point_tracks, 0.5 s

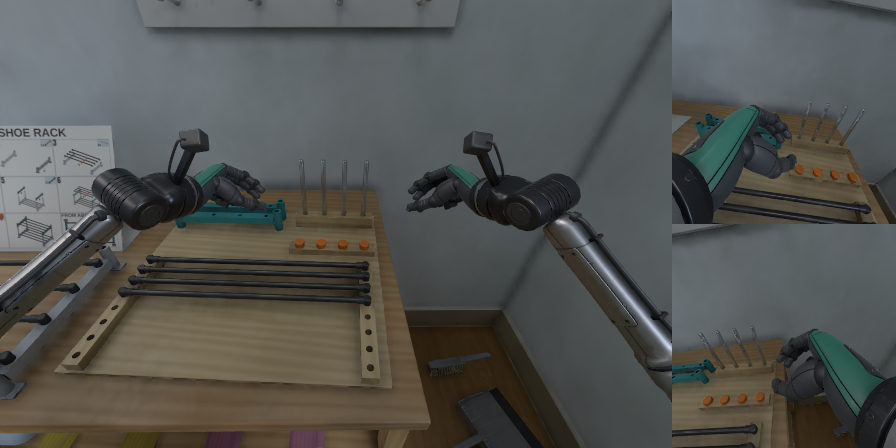R 153 -48 540, -64 31 70, 37 -68 63, 26, tips 15 27 125, 24 67 126, 6 68 126, -10 41 65, -22 39 59. L -150 -50 538, 64 32 70, 35 69 -64, 25, tips 15 -27 125, 24 -67 125, 7 -67 125, -10 -40 66, -21 -39 59. Base. Head 0 27. Camera 472, 0 -80 -60
0: (476.1, 170.8, 0.456)
1: (412.0, 205.9, 0.526)
2: (416.4, 191.0, 0.555)
3: (0.015, 0.027, 0.125)
4: (0.024, 0.067, 0.126)
5: (0.006, 0.068, 0.126)
6: (-0.010, 0.041, 0.065)
7: (-0.022, 0.039, 0.059)
10: (194.8, 168.9, 0.454)
11: (258.9, 204.7, 0.524)
12: (254.7, 189.9, 0.553)
13: (0.015, -0.027, 0.125)
14: (0.024, -0.067, 0.125)
15: (0.007, -0.067, 0.125)
16: (-0.010, -0.040, 0.066)
17: (-0.021, -0.039, 0.059)
base: (0.000, 0.000, 0.000)
head: (0.001, 0.471)

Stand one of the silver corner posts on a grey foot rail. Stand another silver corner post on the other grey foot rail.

0: (462.9, 195.4, 0.512)
1: (400.1, 206.8, 0.582)
2: (408.9, 195.1, 0.609)
3: (0.015, 0.026, 0.125)
4: (0.024, 0.068, 0.126)
7: (-0.021, 0.039, 0.059)
10: (204.6, 188.8, 0.507)
11: (268.3, 200.9, 0.577)
12: (259.7, 189.6, 0.604)
14: (0.024, -0.067, 0.126)
16: (-0.010, -0.040, 0.065)
